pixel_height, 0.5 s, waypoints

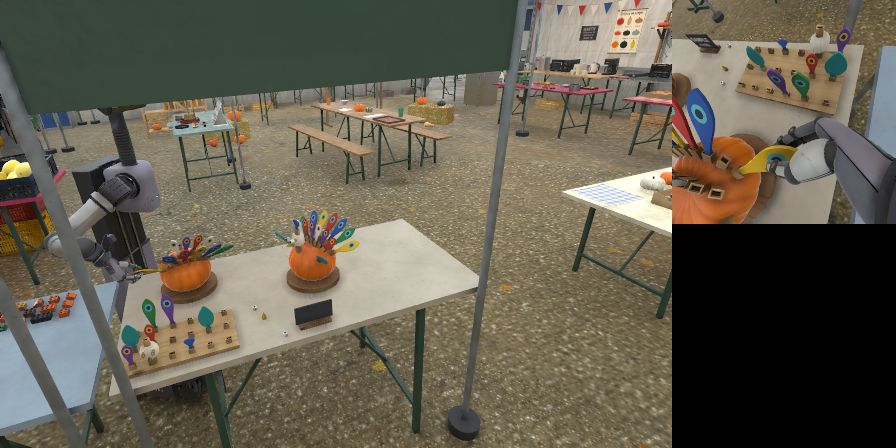R -764 746 1222, 50 48 72, 30 68 -66, 11, tips 13 27 105, 20 50 106, 5 51 105, -9 36 47. Base. Camera 936, -2 43 90, 100 5 0

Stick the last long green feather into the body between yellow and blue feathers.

R122272221491498503524t500488500i500513499m500512500r500498508 B500500500
